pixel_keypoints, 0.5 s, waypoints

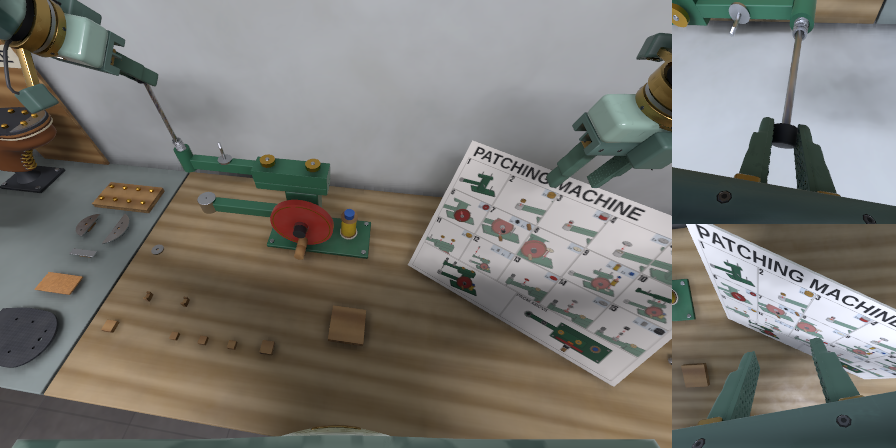R 336 -65 404, -1 44 90, 100 1 1, 49. L -307 -235 459, 26 -6 96, -92 -31 23, 20. Base. Head 0 52. Camera 602, 0 -61 -79

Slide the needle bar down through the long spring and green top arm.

L215209503302274497312277508 B500500500
